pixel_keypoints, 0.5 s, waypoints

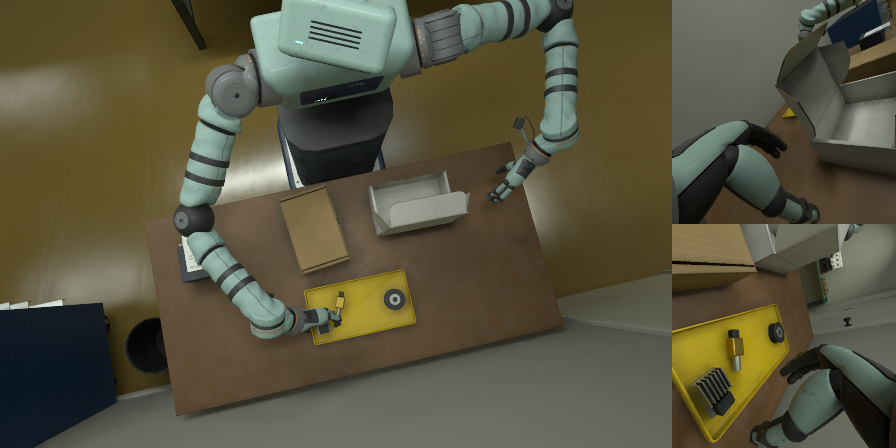R -38 262 1115, 14 54 83, 95 -31 5, 62, tips 13 2 104, 18 76 106, 3 76 105. L 420 -106 1142, -30 20 93, 40 -86 32, 66, tips 13 0 105, 17 -79 105, 3 -78 105. Base. Camera 1975, 0 -14 -99

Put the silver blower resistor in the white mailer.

R477623561472654556498640556t500499500i500500500m500500500 L689417500t500500500i500500500m500500500 B500500500
